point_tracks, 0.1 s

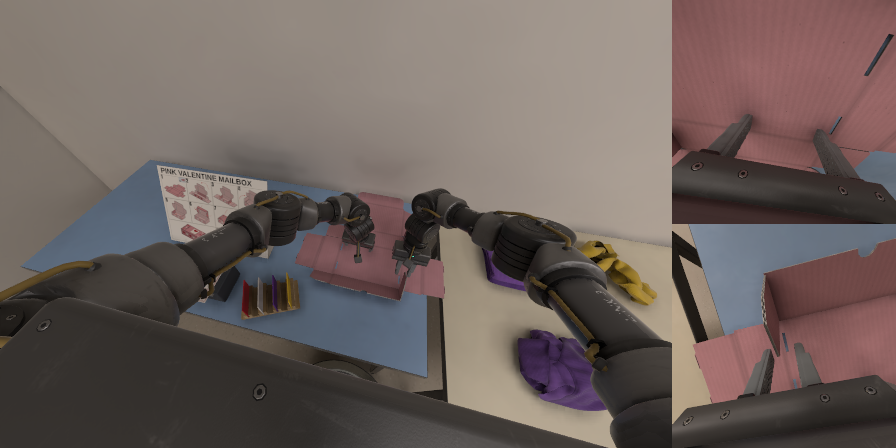R 234 166 787, -7 76 65, -97 -21 14, 30. L 89 86 894, 8 38 92, -95 -24 19, 85. Base. Camera 775, 0 -61 -79
0: (412.1, 246.8, 0.709)
1: (409.3, 272.4, 0.783)
2: (394.9, 269.0, 0.790)
10: (357.8, 234.9, 0.783)
11: (344.7, 241.4, 0.903)
12: (370.6, 248.3, 0.884)
base: (0.000, 0.000, 0.000)

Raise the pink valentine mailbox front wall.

0: (412.2, 246.3, 0.712)
1: (409.4, 272.0, 0.785)
2: (395.0, 268.6, 0.792)
10: (357.6, 236.9, 0.792)
11: (344.6, 243.3, 0.912)
12: (370.4, 250.1, 0.893)
